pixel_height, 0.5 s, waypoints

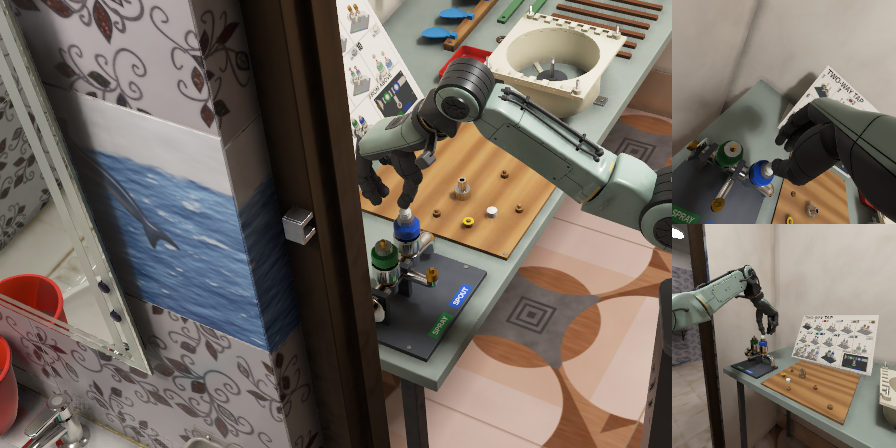R -36 1171 1297, 0 100 0, -85 0 53, 23, tips 19 36 148, 31 78 150, 9 78 150, -13 49 79. Camera 1347, -7 68 73, 99 10 0

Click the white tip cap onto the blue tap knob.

R392203158500500500501t500499500i500500500r500500500
